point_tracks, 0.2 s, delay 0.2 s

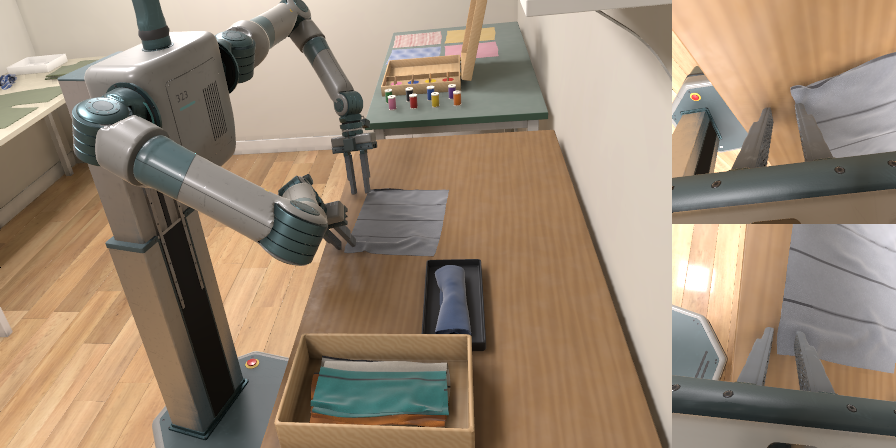R 24 49 1659, 44 45 78, 90 -21 -39, 30. L 75 -104 1910, 15 98 16, 91 -7 -41, 32. Base. Camera 895, -13 -86 -50
0: (323.2, 220.9, 1.566)
1: (335.5, 243.5, 1.669)
2: (352.7, 239.7, 1.649)
10: (354.0, 149.2, 1.891)
11: (367.7, 187.8, 1.899)
12: (351.7, 189.4, 1.921)
base: (0.000, 0.000, 0.000)

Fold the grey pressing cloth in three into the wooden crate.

0: (319.1, 205.8, 1.551)
1: (328.8, 232.2, 1.652)
2: (346.6, 232.1, 1.629)
10: (353.7, 138.5, 1.856)
11: (364.8, 178.6, 1.872)
12: (349.5, 178.5, 1.898)
base: (0.000, 0.000, 0.001)
